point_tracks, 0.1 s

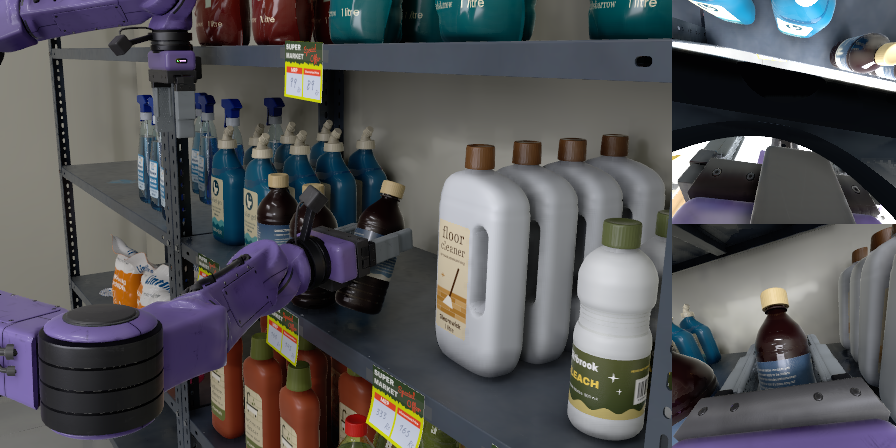R 69 16 1022, 77 -24 60, 64 18 -75, 63. L -266 -159 1209, 0 97 23, 52 20 -83, 94. Camera 371, 0 -97 -23
0: (317.1, 257.3, 0.951)
1: (364.3, 228.8, 1.053)
2: (405.5, 240.0, 0.991)
10: (169.9, 51.6, 1.182)
11: (185.7, 129.5, 1.162)
12: (162.3, 123.5, 1.257)

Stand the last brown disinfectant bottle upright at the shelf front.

0: (303.9, 271.7, 0.953)
1: (357.0, 227.9, 1.040)
2: (390.5, 238.4, 0.981)
10: (169.4, 51.5, 1.182)
11: (185.2, 129.4, 1.162)
12: (161.8, 123.4, 1.256)
